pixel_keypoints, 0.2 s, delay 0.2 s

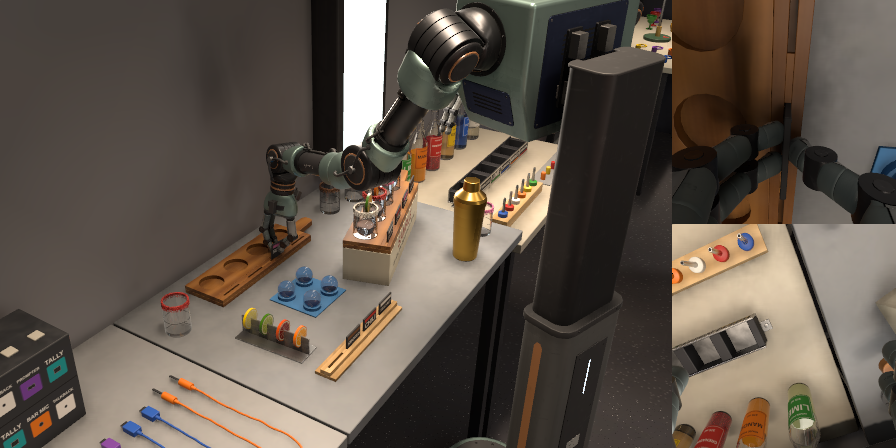R 358 -284 2025, 0 88 48, -79 29 -54, 126, tips 0 -75 146, 12 74 147, -12 74 147. L -146 54 1815, -11 90 42, 85 31 -44, 0, tips 0 10 145, 12 -7 147, -12 -7 147. Base. Camera 970, 0 -88 -48

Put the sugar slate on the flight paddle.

R630285500 L441471495443535501437532501t500493497i500506498m500505498 B500500500
